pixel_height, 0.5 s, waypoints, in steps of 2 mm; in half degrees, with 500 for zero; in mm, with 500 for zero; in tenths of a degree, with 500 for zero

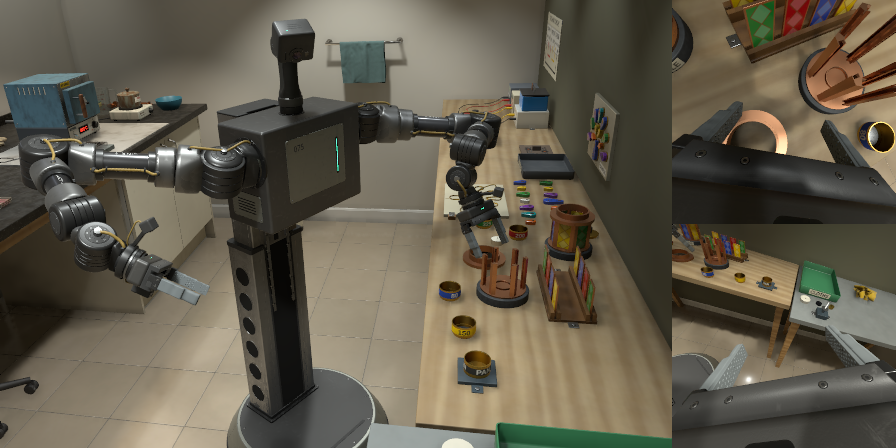R -292 568 947, 88 46 -11, 9 -39 -92, 110. L 393 749 1430, 35 85 -40, -75 0 -66, 110. Base. Camera 1673, -2 42 91, 100 5 0

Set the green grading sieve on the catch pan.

R197292553 L495239467499483497500
